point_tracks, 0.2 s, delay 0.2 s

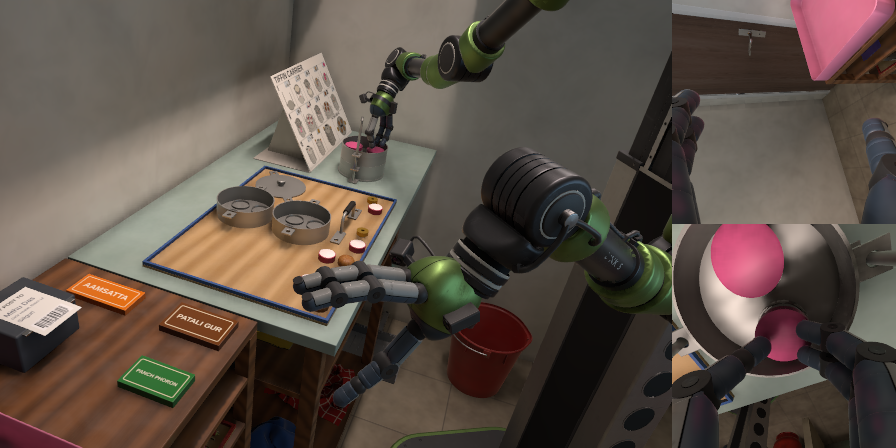R 122 -248 1595, -12 86 49, 60 -33 73, 20, tips 0 -19 145, 12 18 147, -12 18 147. L -3 114 489, -90 38 -20, 20 78 59, 126, tips 0 75 145, 12 -74 147, -12 -74 147. Base. Camera 663, 12 -86 -49
0: (381.8, 102.1, 1.536)
1: (371.6, 142.3, 1.580)
2: (378.8, 139.4, 1.609)
3: (0.000, -0.019, 0.145)
4: (0.012, 0.018, 0.147)
5: (-0.012, 0.018, 0.147)
10: (443.2, 293.5, 0.512)
11: (346.0, 392.7, 0.532)
12: (313.9, 290.1, 0.446)
13: (0.000, 0.075, 0.145)
14: (0.012, -0.074, 0.147)
15: (-0.012, -0.074, 0.147)
base: (0.000, 0.000, 0.000)

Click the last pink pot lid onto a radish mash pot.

0: (381.5, 108.9, 1.544)
1: (371.5, 148.7, 1.589)
2: (378.5, 145.7, 1.618)
3: (0.000, -0.019, 0.146)
10: (443.7, 294.2, 0.512)
11: (346.3, 393.4, 0.531)
12: (314.2, 290.9, 0.445)
